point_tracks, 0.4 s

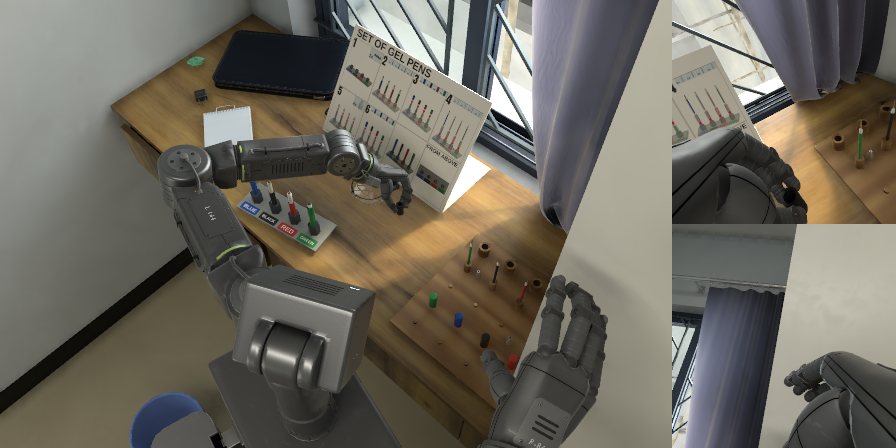R 166 89 563, 13 -50 85, 51 -70 -49, 81, tips 13 -10 103, 18 89 104, 3 90 105, -11 90 102, -24 88 86. L 133 -40 1351, 24 80 55, -77 50 -39, 11, tips 13 -27 105, 20 -51 105, 5 -50 105, -8 -34 54, -17 -33 49. Base. Camera 2165, -8 -57 -82
0: (544.4, 430.9, 0.461)
1: (488.1, 358.5, 0.588)
2: (563.3, 286.9, 0.539)
3: (0.013, -0.010, 0.103)
4: (0.018, 0.089, 0.104)
5: (0.003, 0.090, 0.105)
6: (-0.011, 0.090, 0.102)
7: (-0.024, 0.088, 0.086)
10: (386.6, 155.1, 1.286)
11: (392.7, 207.6, 1.345)
12: (403.3, 200.5, 1.357)
13: (0.013, -0.027, 0.105)
14: (0.020, -0.051, 0.105)
15: (0.005, -0.050, 0.105)
16: (-0.008, -0.034, 0.054)
17: (-0.017, -0.033, 0.049)
base: (0.000, 0.000, 0.000)

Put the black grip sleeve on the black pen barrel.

0: (543.7, 431.0, 0.461)
1: (487.6, 358.5, 0.588)
2: (563.0, 287.0, 0.539)
10: (333.1, 138.9, 1.316)
11: (342.2, 190.3, 1.377)
12: (351.8, 184.1, 1.387)
13: (0.013, -0.030, 0.104)
14: (0.020, -0.050, 0.105)
15: (0.005, -0.049, 0.105)
16: (-0.008, -0.034, 0.055)
